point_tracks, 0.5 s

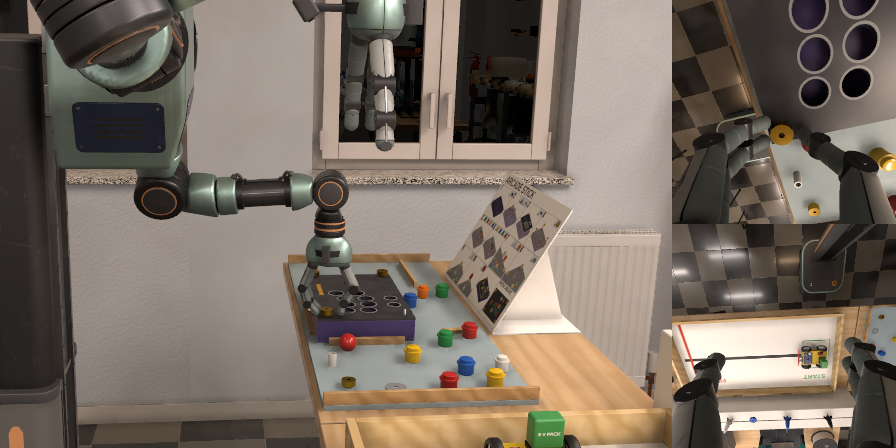R 37 -101 924, -3 97 23, -12 -23 96, 126, tips 0 -75 146, 12 74 147, -12 74 147. L -16 163 1767, -2 97 23, 99 6 -16, 30, tips 0 24 145, 12 -23 146, -12 -22 146. Base. Camera 649, 2 -97 -23
0: (375.7, 3.7, 0.896)
1: (383.7, 133.9, 0.854)
2: (361.0, 115.6, 0.995)
3: (0.000, -0.075, 0.146)
4: (0.012, 0.074, 0.147)
5: (-0.012, 0.074, 0.147)
10: (328.2, 247.1, 1.739)
11: (339.4, 307.2, 1.763)
12: (314.5, 305.3, 1.771)
13: (0.000, 0.024, 0.145)
14: (0.012, -0.023, 0.146)
15: (-0.012, -0.022, 0.146)
base: (0.000, 0.000, 0.000)

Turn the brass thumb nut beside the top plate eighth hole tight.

0: (375.7, 3.7, 0.897)
1: (383.6, 133.9, 0.854)
2: (360.9, 115.7, 0.995)
10: (328.4, 246.9, 1.738)
11: (336.8, 307.1, 1.762)
12: (317.2, 305.0, 1.771)
13: (0.000, 0.019, 0.145)
14: (0.012, -0.018, 0.146)
15: (-0.012, -0.018, 0.146)
